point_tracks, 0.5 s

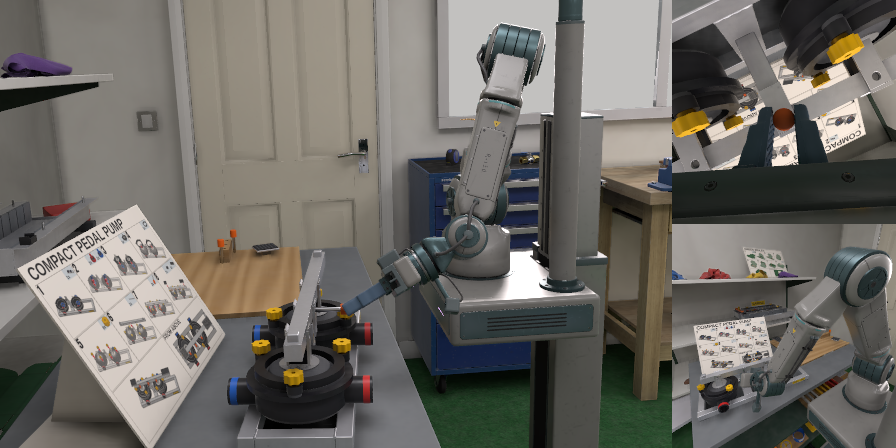R 25 139 1170, -85 52 -4, -5 -15 -99, 17. Base. Camera 1399, -4 -97 -22
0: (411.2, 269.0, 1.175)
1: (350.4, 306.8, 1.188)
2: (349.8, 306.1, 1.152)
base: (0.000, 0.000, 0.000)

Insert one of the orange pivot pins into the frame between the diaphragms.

0: (410.3, 269.0, 1.175)
1: (349.6, 307.1, 1.195)
2: (348.8, 305.9, 1.146)
base: (0.000, 0.000, 0.001)
